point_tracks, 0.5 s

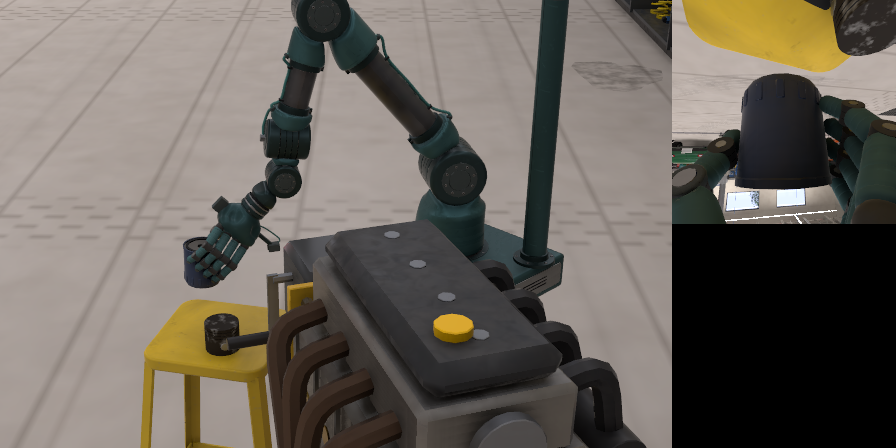R -282 74 2220, -69 70 18, 17 40 -90, 75, tips 0 -49 144, 35 39 146, 12 45 147, -12 44 147, -35 37 146. Camera 1803, 0 -91 -41
0: (241.4, 218.4, 2.198)
1: (202.5, 248.0, 2.262)
2: (205.0, 267.2, 2.177)
3: (0.000, -0.049, 0.144)
4: (0.035, 0.039, 0.146)
5: (0.012, 0.045, 0.147)
6: (-0.012, 0.044, 0.147)
7: (-0.035, 0.037, 0.146)

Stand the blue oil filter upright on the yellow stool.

0: (241.1, 238.3, 2.250)
1: (204.5, 266.7, 2.314)
2: (203.8, 283.1, 2.242)
3: (0.000, -0.024, 0.141)
4: (0.035, 0.030, 0.146)
5: (0.012, 0.030, 0.146)
6: (-0.012, 0.029, 0.146)
7: (-0.035, 0.031, 0.145)
